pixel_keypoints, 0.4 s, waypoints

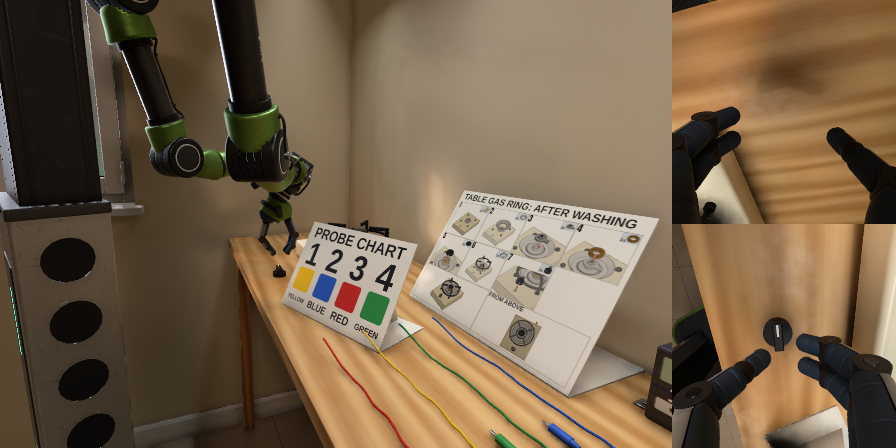R -162 73 1059, 6 97 24, 92 -15 37, 22, tips 0 -20 145, 12 19 147, -12 19 147. L -219 -28 1335, -1 98 19, -8 -19 98, 76, tips 0 47 145, 12 -46 147, -12 -46 146. Base. Camera 359, 1 -98 -19

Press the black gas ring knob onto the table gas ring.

R439481505433543501450539503t500500500i500500500m500500500 L439438499440484496438490504t500500500i500500500m500500500 B500500500
